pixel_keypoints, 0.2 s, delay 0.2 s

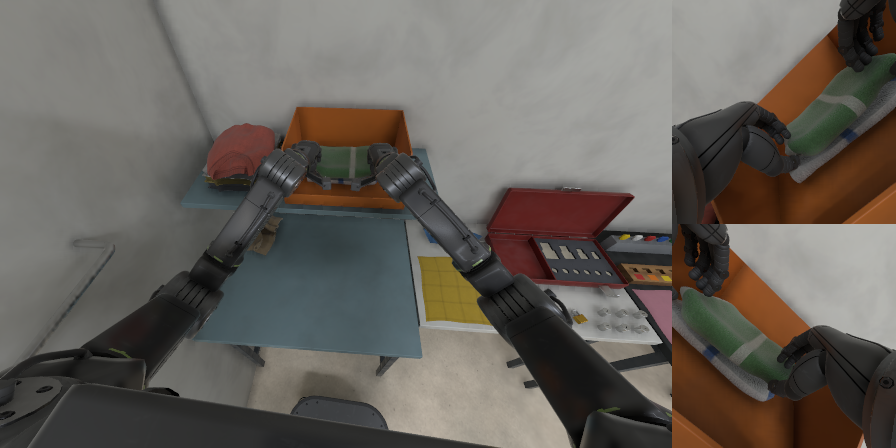R 95 -147 638, -3 18 98, -6 -98 18, 26, tips 12 20 105, 18 59 105, 3 58 105, -10 59 102, -24 60 92. L -54 -154 645, 9 19 98, -17 97 -17, 26, tips 13 -20 104, 18 -58 105, 4 -59 105, -11 -59 102, -23 -61 92. Base. Head 7 50. Camera 1604, 0 -63 -77

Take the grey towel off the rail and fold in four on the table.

R546385483537433485535404488t500499500i500500500m500501500r500500500l500500500 L468381486476430487479401490t500500500i500500500m500500500r500500500l500500500 E500500
